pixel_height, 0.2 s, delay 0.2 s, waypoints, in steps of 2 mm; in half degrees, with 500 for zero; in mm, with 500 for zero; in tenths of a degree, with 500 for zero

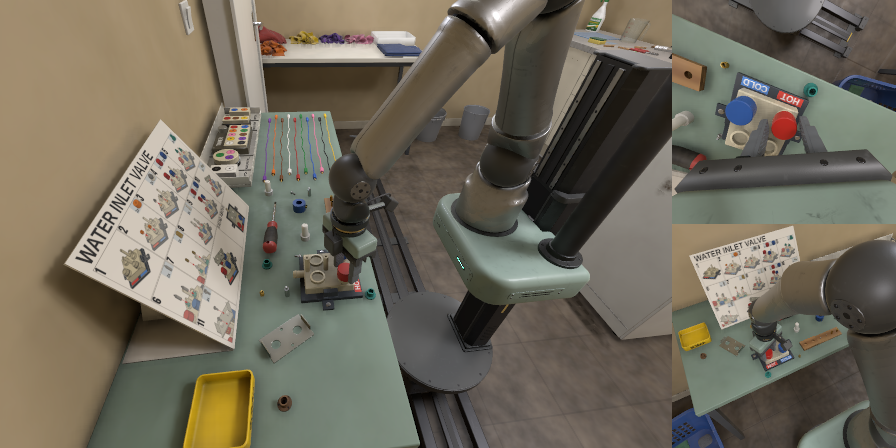R 34 496 412, 0 100 0, 56 0 -83, 42. Base. Camera 1379, 2 67 74, 100 -3 0

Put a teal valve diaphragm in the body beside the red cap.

R345264448500500500498 B500500500
